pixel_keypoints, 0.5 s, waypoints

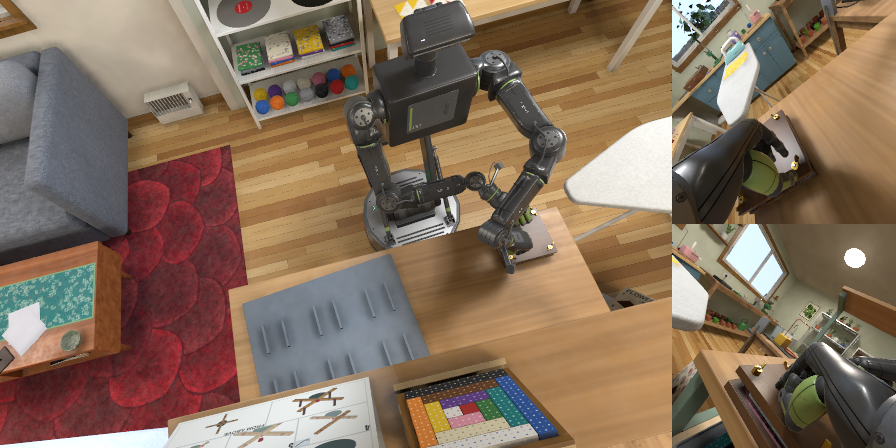R 643 -9 1369, 57 65 50, 51 19 -84, 0, tips 21 44 80, 17 48 125, 6 44 74, -10 40 67, -22 38 60. L 573 97 1301, 13 41 90, -97 24 3, 11, tips 15 -28 125, 15 -65 125, 6 -43 74, -10 -40 66, -21 -39 60. Base. Camera 2226, -14 -40 -91

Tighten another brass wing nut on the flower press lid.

R673461505683496505688497506t500500499i501494498m500500500r500500500l500500500 L683525517670547515676544516t501493498i500505499m500500500r500500500l500500499 B500500500
